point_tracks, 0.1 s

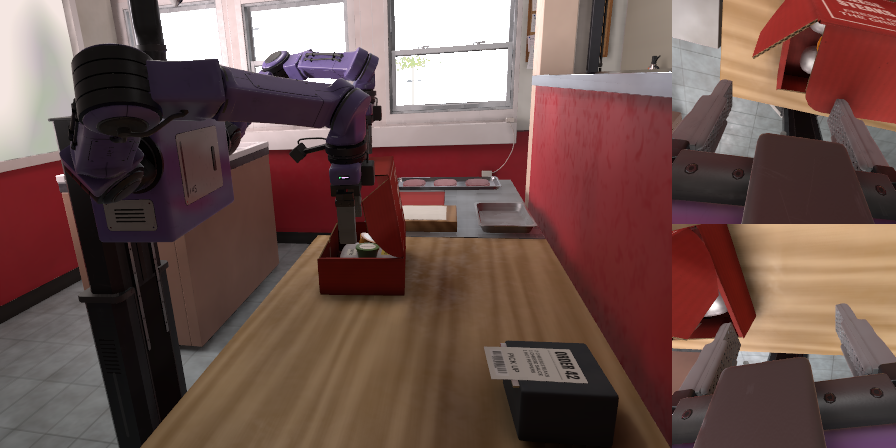R 28 -2 848, 8 89 45, -13 46 -88, 94. L 75 -186 1205, 6 96 27, -15 28 -95, 94. Base. Camera 1264, -6 -96 -29
0: (345.8, 159.3, 0.794)
1: (353.3, 208.5, 0.898)
2: (346.7, 237.1, 0.798)
10: (361.9, 103.2, 1.172)
11: (361.7, 154.0, 1.151)
12: (366.0, 148.2, 1.259)
base: (0.000, 0.000, 0.000)

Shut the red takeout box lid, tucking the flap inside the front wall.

0: (345.6, 158.9, 0.795)
1: (353.1, 208.2, 0.899)
2: (346.6, 236.6, 0.799)
10: (364.6, 104.6, 1.228)
11: (363.8, 152.3, 1.201)
12: (367.8, 148.7, 1.310)
